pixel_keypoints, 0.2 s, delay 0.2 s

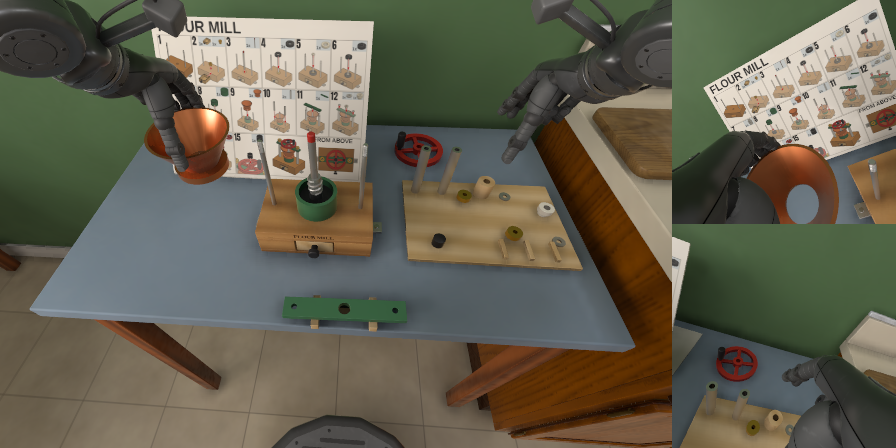R 257 -139 469, -24 53 82, 32 -75 58, 96, tips 15 -12 123, 23 103 125, 7 106 126, -10 40 66, -22 39 60. L -211 -129 456, 15 60 79, 11 78 -61, 96, tips 15 15 122, 22 -112 120, 5 -107 125, -12 -104 122, -27 -100 105. Base. Head 4 45. Camera 1291, -1 -61 -79

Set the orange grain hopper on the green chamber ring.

R741243501671396501671328501t500500500i500503499m500500500r500500500l500500500 L328131317378332351388265362t499486503i500512504m500509501r500502500l500497499 B500500500
